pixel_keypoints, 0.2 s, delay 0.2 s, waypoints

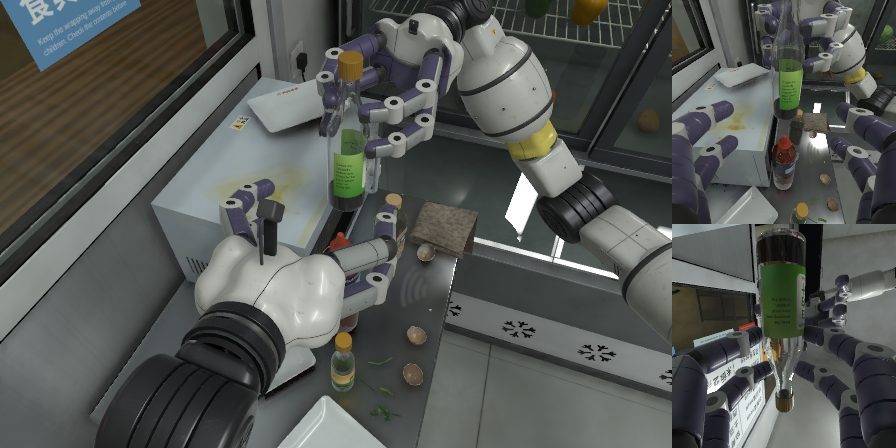R 24 -146 612, -57 69 -44, 82 44 -38, 54, tips 29 -41 234, 29 38 234, -29 28 232, -29 -29 232. L -20 -2 599, 27 -44 86, 96 21 -19, 150, tips 29 88 234, 29 -87 235, -29 -87 235, -29 88 235. Camera 871, 0 -65 -76

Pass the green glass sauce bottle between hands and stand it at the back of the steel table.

R552275474491335466527357475t500520494i500466488m500479492r500525491 L454565499546517499427476499t500500500i500500500m500500500r500501500
